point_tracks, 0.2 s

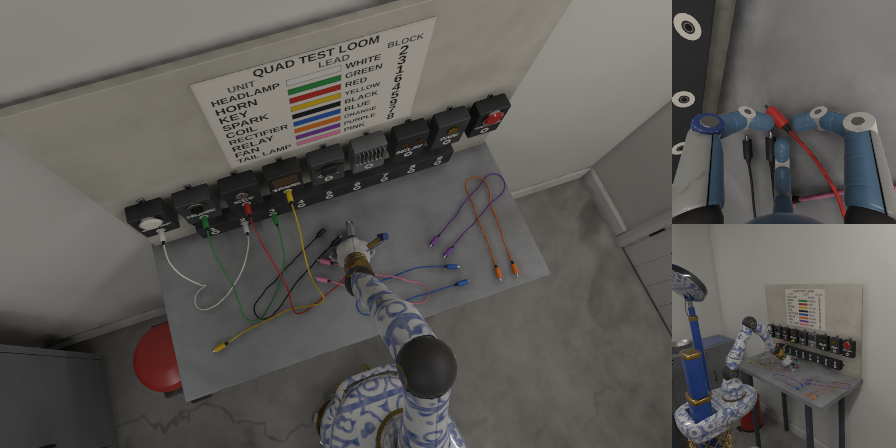R 38 40 1270, -7 -36 93, 9 92 37, 25, tips 0 -21 133, 18 8 132, -18 8 132. Base. Camera 1225, 0 -32 -95
0: (353.3, 256.1, 1.158)
1: (348.0, 230.2, 1.262)
2: (349.3, 244.8, 1.278)
3: (0.000, -0.021, 0.133)
4: (0.018, 0.008, 0.132)
5: (-0.018, 0.008, 0.132)
base: (0.000, 0.000, 0.000)

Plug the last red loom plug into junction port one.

0: (353.2, 255.8, 1.162)
1: (348.0, 231.0, 1.267)
2: (349.2, 243.3, 1.280)
3: (0.000, -0.015, 0.133)
4: (0.014, 0.008, 0.133)
5: (-0.014, 0.008, 0.133)
